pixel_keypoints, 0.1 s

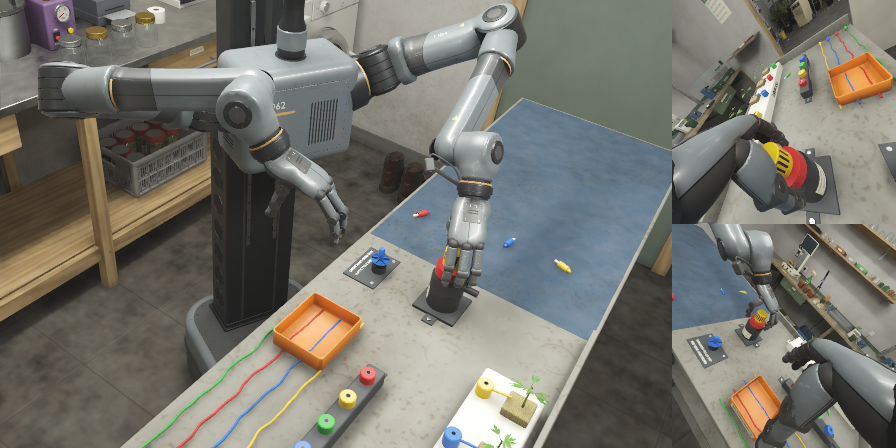R -52 -9 1085, -10 79 61, 96 23 -14, 96, tips 17 -13 122, 29 106 123, 6 107 125, -18 107 121. L 218 79 1233, -10 79 61, 11 -60 79, 65, tips 17 -6 124, 27 -87 125, 6 -88 124, -16 -87 121. Base. Camera 887, 10 -79 -60

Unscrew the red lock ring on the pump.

R474399500 L628486499620542499607582499t500500500i500500500m500499500r500500500 B500500500
